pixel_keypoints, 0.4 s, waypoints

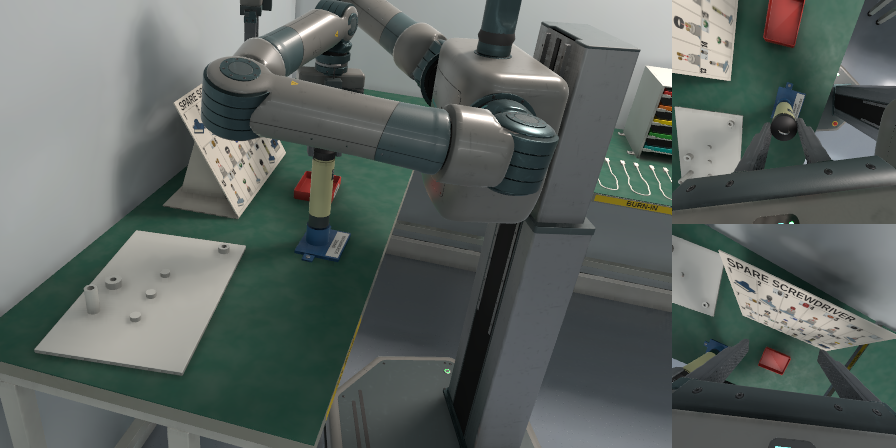R -202 -386 1413, -8 87 49, -7 -50 87, 128. L -24 -155 1234, -8 87 49, 98 -1 18, 47. Camera 701, 8 -87 -49

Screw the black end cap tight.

R416179499413270499417246499 L492304500506387505469389495
